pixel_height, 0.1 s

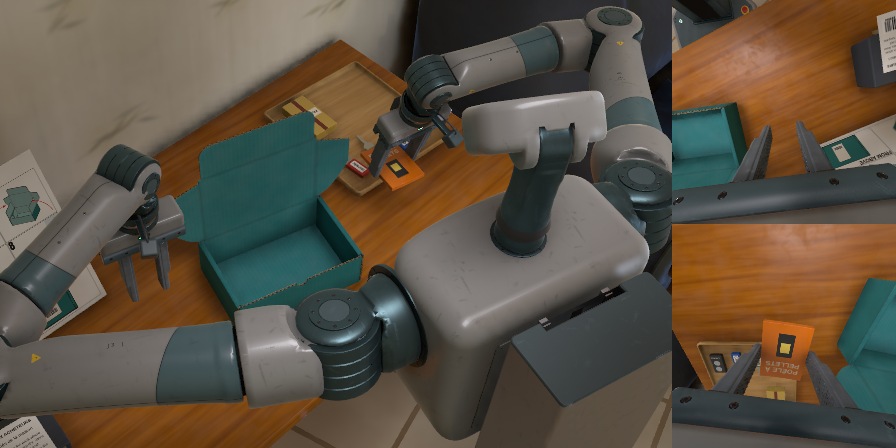R 168 1289 1234, -14 96 22, -84 0 -55, 73. L -240 1238 894, 0 100 0, -87 0 -50, 40. Base. Camera 1420, 4 77 64, 100 -5 0

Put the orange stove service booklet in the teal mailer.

R382184130499502500491 L147285183 B500500500
